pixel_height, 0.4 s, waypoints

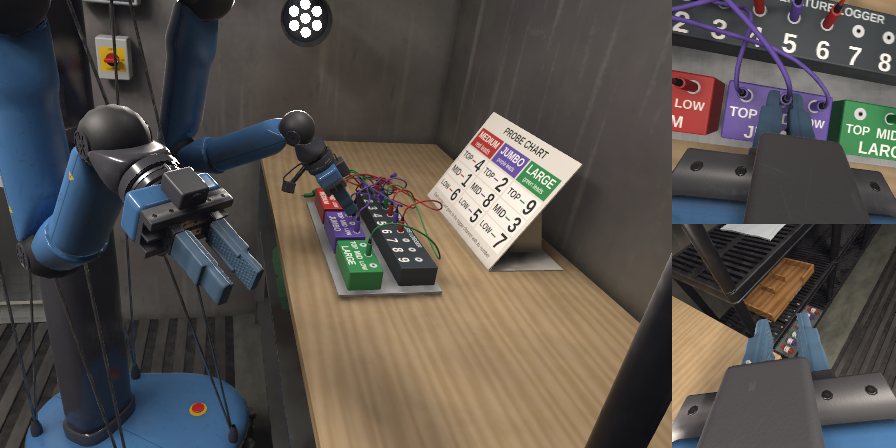R -71 273 413, 70 37 -61, -65 0 -76, 27. L 78 483 1065, 58 80 12, 19 0 -98, 10. Base. Camera 581, 4 44 89, 100 -10 0

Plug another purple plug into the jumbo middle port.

R234278309 L348210088500500500490 B500500500
